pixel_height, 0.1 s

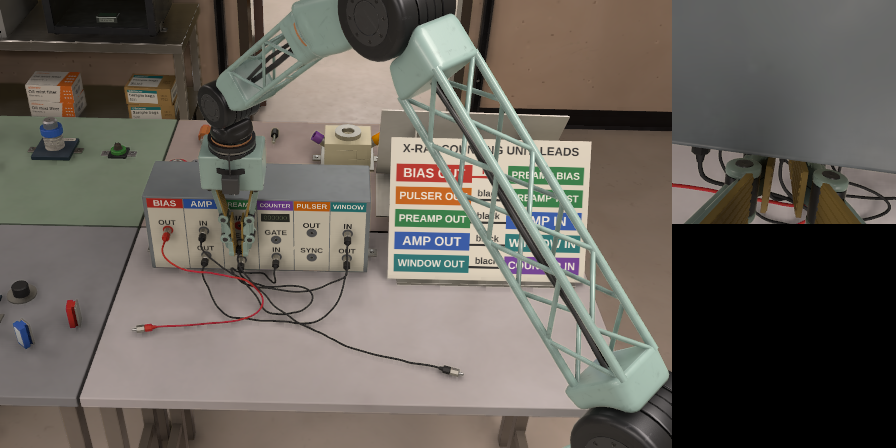R -182 994 1307, 0 100 5, 100 1 -1, 13. Camera 1087, 1 58 81, 100 -2 0

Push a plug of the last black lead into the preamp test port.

R238242093500500500514
